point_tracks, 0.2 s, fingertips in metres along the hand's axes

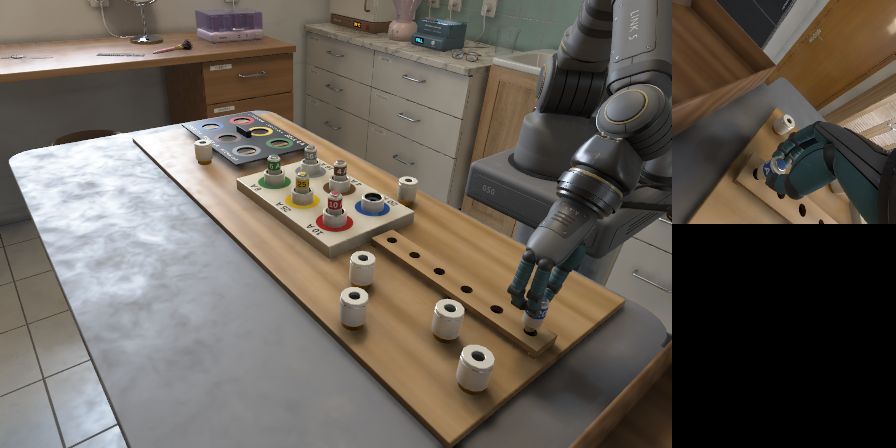R 227 87 530, -4 86 51, -84 24 -48, 15, tips 13 24 104, 21 53 105, 5 51 105. Base. Camera 408, 4 -86 -52
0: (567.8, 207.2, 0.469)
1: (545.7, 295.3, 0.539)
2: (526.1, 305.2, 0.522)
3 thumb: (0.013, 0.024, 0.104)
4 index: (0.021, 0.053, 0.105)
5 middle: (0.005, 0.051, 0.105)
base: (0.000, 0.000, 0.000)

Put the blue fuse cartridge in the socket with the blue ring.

0: (528.5, 162.8, 0.495)
1: (508.3, 253.9, 0.562)
2: (497.0, 258.6, 0.552)
3 thumb: (0.014, 0.037, 0.100)
4 index: (0.019, 0.045, 0.103)
5 middle: (0.005, 0.046, 0.103)
